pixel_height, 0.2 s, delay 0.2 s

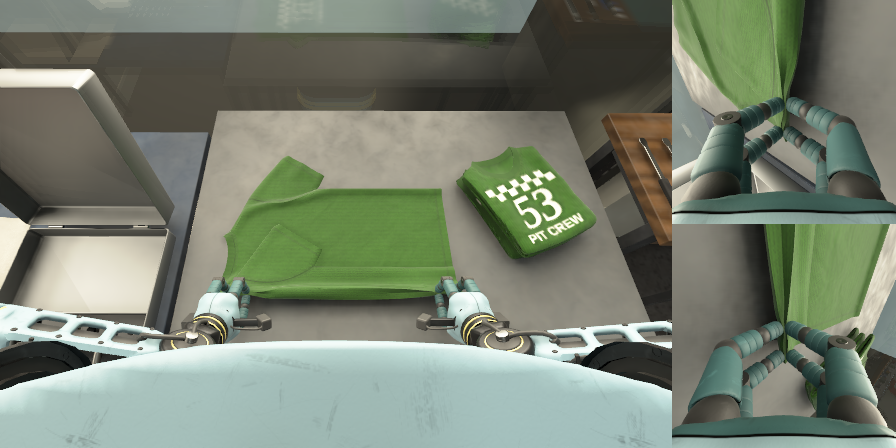R 219 623 150, 0 80 60, 0 -60 80, 0, tips 18 -8 128, 19 9 129, -19 10 130, -19 -7 129. L -195 624 150, 0 80 60, 0 60 -80, 0, tips 19 9 128, 19 -7 128, -19 -8 129, -19 7 128. Base. Head 0 64. Camera 658, 0 90 43, 100 0 0

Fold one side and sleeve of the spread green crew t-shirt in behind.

R447298027510500500499t500525484i500463470m500461468r500537469 L236299027510500499500t500475484i500535471m500537470r500465471 B500500500
